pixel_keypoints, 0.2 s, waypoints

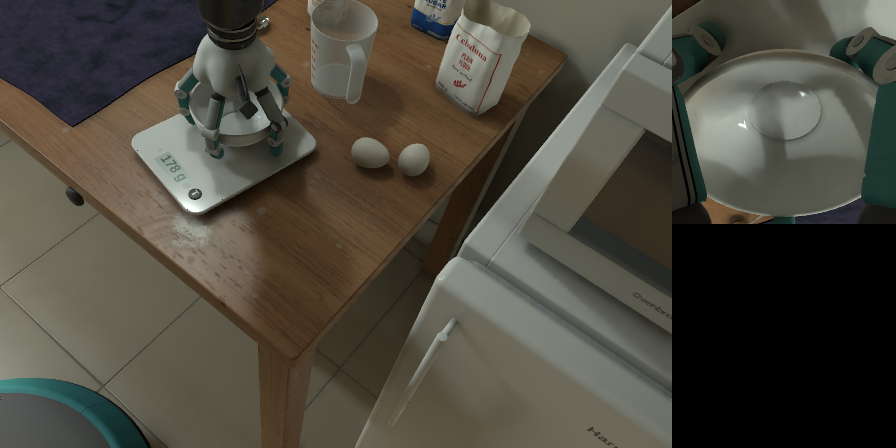R -140 -148 845, -9 56 82, -77 -56 30, 115, tips 0 -72 146, 58 -18 146, 36 51 146, -36 51 146, -58 -18 146. Camera 664, 9 -56 -82

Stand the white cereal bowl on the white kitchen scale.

R398242497443386493363301502t500491500i516494500m509512500r490513500l483494500
